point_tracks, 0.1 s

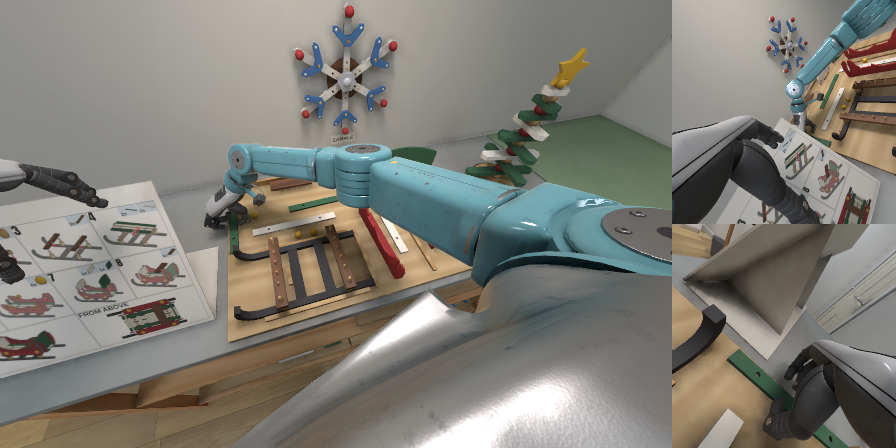R -292 8 634, 0 62 79, -96 23 -18, 18, tips 17 24 106, 17 70 108, 6 44 74. L -363 11 292, 1 61 79, -18 78 -60, 96, tips 15 12 123, 21 -106 124, 4 -106 125. Base. Head -35 52. Camera 532, 0 -62 -79
0: (214.0, 195.6, 0.539)
1: (238.9, 224.2, 0.637)
2: (224.9, 227.4, 0.630)
3: (0.017, 0.024, 0.106)
4: (0.017, 0.070, 0.108)
5: (0.006, 0.044, 0.074)
10: (-78.3, 152.2, 0.197)
11: (9.5, 272.2, 0.257)
12: (93.4, 199.8, 0.327)
13: (0.015, 0.012, 0.123)
14: (0.021, -0.106, 0.124)
15: (0.004, -0.106, 0.125)
base: (0.000, 0.000, 0.000)
head: (-0.608, 0.907)

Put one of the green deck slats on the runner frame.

0: (216.1, 199.1, 0.549)
1: (240.3, 226.8, 0.647)
2: (226.5, 229.9, 0.640)
4: (0.016, 0.070, 0.107)
